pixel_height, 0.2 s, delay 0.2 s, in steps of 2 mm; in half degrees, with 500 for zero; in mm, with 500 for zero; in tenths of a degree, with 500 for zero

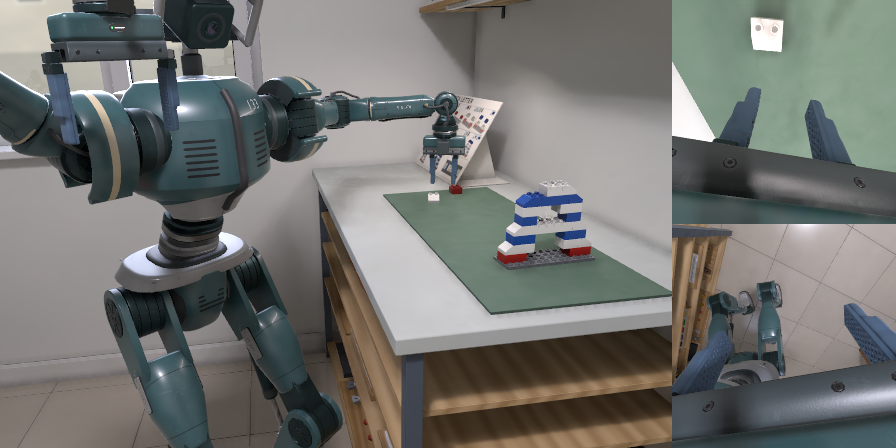R -250 71 614, 0 100 0, -69 0 -72, 110. L 287 343 1425, -1 100 -1, 96 1 -28, 45. Base. Camera 1266, -1 31 95, 100 4 0

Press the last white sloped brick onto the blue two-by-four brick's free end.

R123126597 L433185446500484500500 B500500500
